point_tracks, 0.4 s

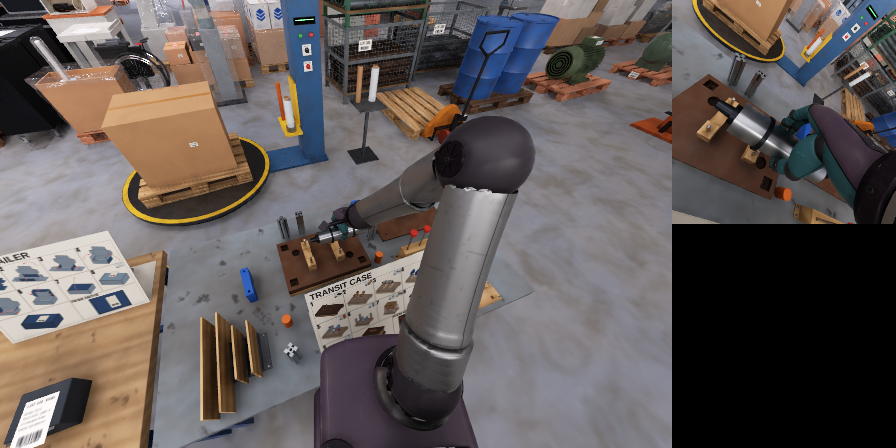R 18 29 834, 0 64 77, -35 -72 60, 42, tips 15 18 125, 25 75 126, 6 76 125, -10 42 56, -22 42 51. Base. Camera 1701, 0 -63 -77
0: (340.6, 208.0, 0.741)
1: (343.2, 237.6, 0.815)
2: (336.9, 224.7, 0.852)
3: (0.015, 0.018, 0.125)
4: (0.025, 0.075, 0.126)
5: (0.006, 0.076, 0.125)
6: (-0.010, 0.042, 0.056)
7: (-0.022, 0.042, 0.051)
base: (0.000, 0.000, 0.000)

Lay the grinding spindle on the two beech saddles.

0: (319.6, 218.3, 0.809)
1: (323.2, 243.2, 0.888)
2: (319.3, 233.9, 0.916)
3: (0.020, 0.063, 0.106)
4: (0.022, 0.049, 0.119)
5: (0.005, 0.053, 0.117)
6: (-0.011, 0.042, 0.057)
